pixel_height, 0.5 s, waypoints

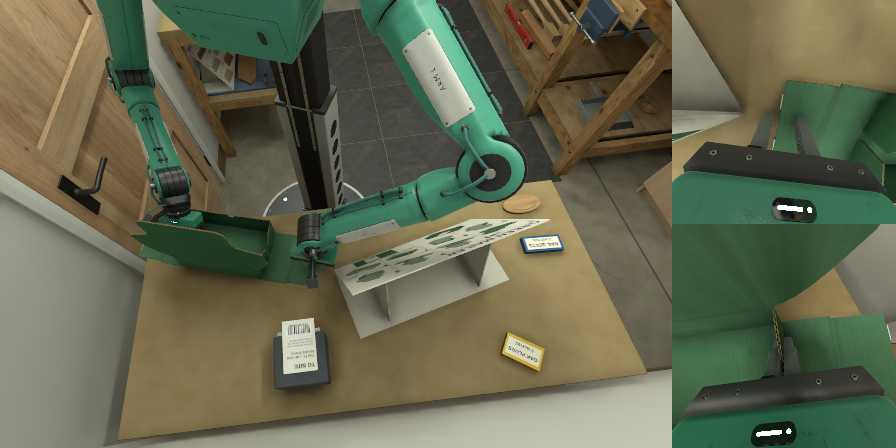R -481 857 373, -9 83 -56, -99 0 15, 2. L -111 861 324, -10 99 2, -98 -10 18, 32. Base. Camera 876, -5 89 46, 100 6 0

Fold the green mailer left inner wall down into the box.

R187252006501500500499 L310264013500505500501
